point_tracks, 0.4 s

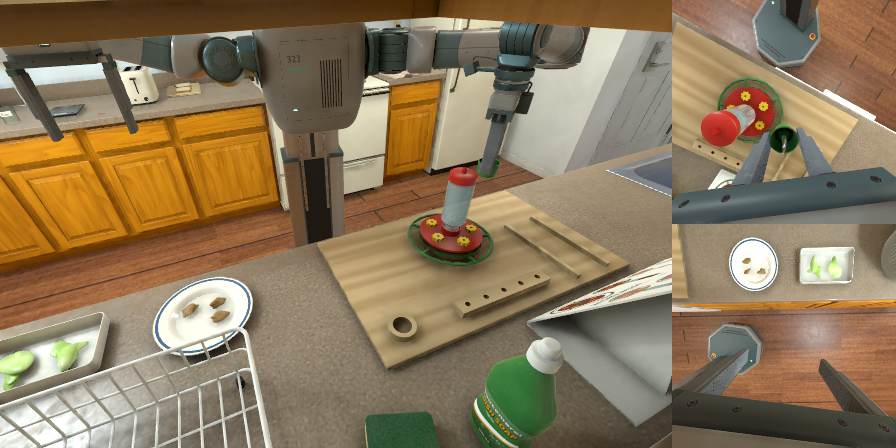R -481 -187 624, 3 80 59, -98 15 -16, 128. L 353 -139 725, 3 81 59, 53 -52 67, 47. Base. Camera 519, -3 -81 -59
0: (60.3, 62.2, 0.553)
1: (133.6, 125.1, 0.636)
2: (52.0, 133.1, 0.612)
10: (502.4, 109.9, 0.654)
11: (490.5, 157.4, 0.747)
12: (484.7, 168.6, 0.702)
base: (0.000, 0.000, 0.000)

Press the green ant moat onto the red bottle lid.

0: (60.3, 62.3, 0.553)
1: (133.5, 125.1, 0.636)
2: (52.0, 133.2, 0.613)
10: (490.4, 83.7, 0.576)
11: (465.7, 141.0, 0.669)
12: (485.5, 150.8, 0.626)
